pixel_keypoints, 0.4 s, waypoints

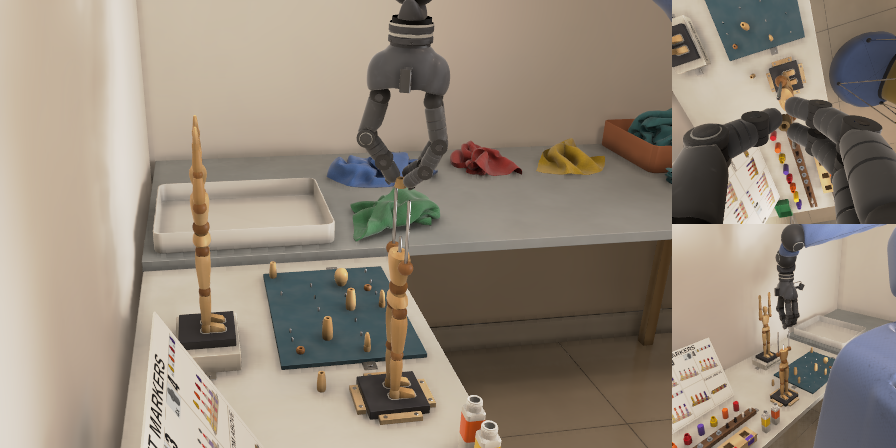R 93 -77 1065, -3 92 39, 99 9 -14, 3, tips 0 -13 176, 15 10 177, -15 14 178. Camera 709, 2 -92 -39

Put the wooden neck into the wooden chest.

R568359516556478515569480515t500503499i500500500m500494498
